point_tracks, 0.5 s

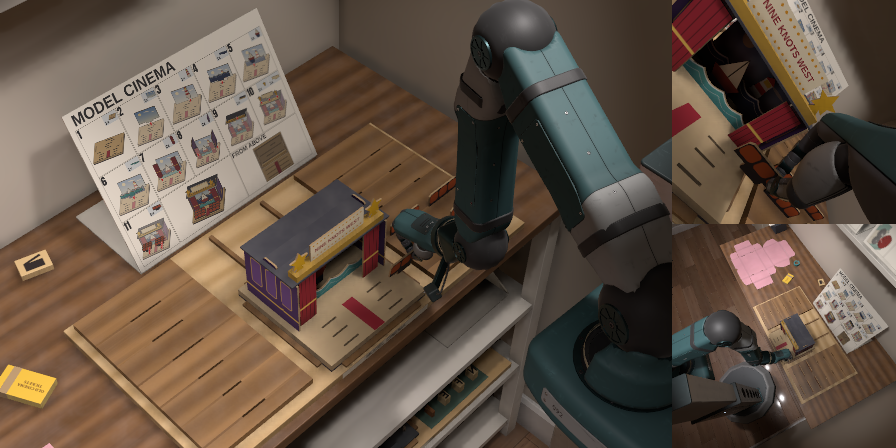R 126 44 1721, 4 40 92, -67 -67 32, 0, tips 15 40 124, 16 53 125, 7 45 62. Base. Camera 1380, 0 -69 -73
0: (414.7, 220.4, 1.611)
1: (417.0, 254.2, 1.717)
2: (408.4, 245.9, 1.724)
3: (0.015, 0.040, 0.124)
4: (0.016, 0.053, 0.125)
5: (0.007, 0.045, 0.062)
base: (0.000, 0.000, 0.000)

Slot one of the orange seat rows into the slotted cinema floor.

0: (414.6, 220.9, 1.610)
1: (417.1, 254.6, 1.717)
2: (408.5, 246.3, 1.723)
3: (0.016, 0.047, 0.122)
4: (0.017, 0.046, 0.123)
base: (0.119, 0.000, 0.000)
